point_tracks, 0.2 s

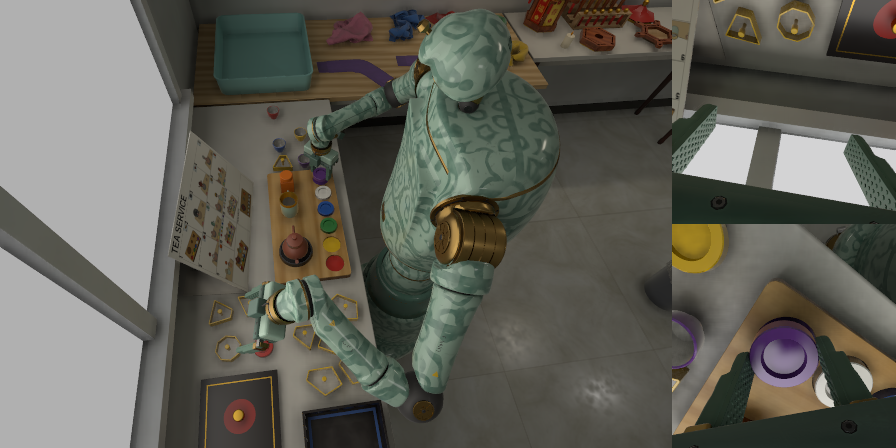R -54 -183 1334, -4 53 85, 83 49 -26, 54. L -196 215 828, -67 37 64, -2 85 -52, 110. Base. Camera 1095, 4 -52 -85
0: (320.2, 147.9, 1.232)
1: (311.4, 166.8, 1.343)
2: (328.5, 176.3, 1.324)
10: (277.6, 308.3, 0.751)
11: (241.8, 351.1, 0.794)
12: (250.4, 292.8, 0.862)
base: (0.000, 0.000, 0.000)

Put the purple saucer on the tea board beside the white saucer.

0: (320.2, 150.8, 1.240)
1: (312.6, 169.9, 1.350)
2: (327.3, 178.1, 1.334)
10: (277.6, 308.4, 0.751)
11: (241.7, 351.2, 0.794)
12: (250.4, 292.8, 0.862)
